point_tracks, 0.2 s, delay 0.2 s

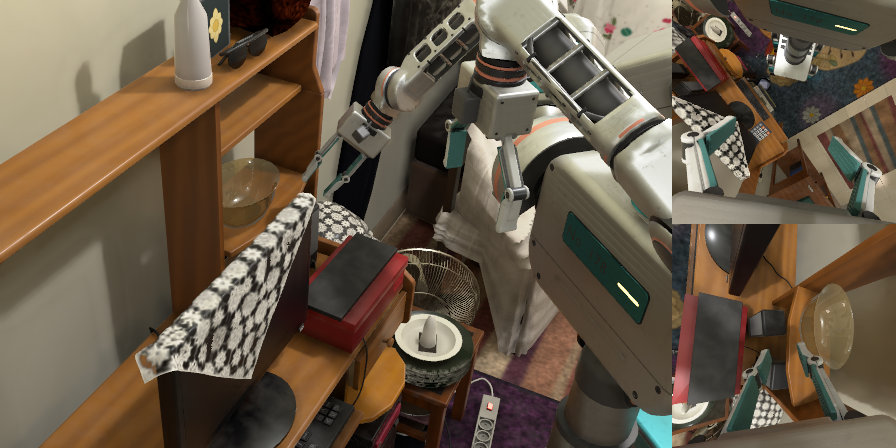R -34 -91 1795, -62 68 40, -79 -57 -24, 45. L 190 -37 1136, -5 80 59, 32 57 -75, 144. Camera 1307, 5 -81 -59
0: (354.3, 139.4, 1.747)
1: (331.0, 188.9, 1.803)
2: (306.7, 171.0, 1.787)
10: (490.9, 117.2, 1.065)
11: (505.4, 231.3, 1.075)
12: (450.3, 163.8, 1.198)

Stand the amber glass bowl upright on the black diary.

0: (316.6, 116.0, 1.710)
1: (310.8, 168.2, 1.782)
2: (280.5, 156.0, 1.772)
10: (490.9, 116.6, 1.066)
11: (505.4, 230.7, 1.075)
12: (450.3, 163.4, 1.199)
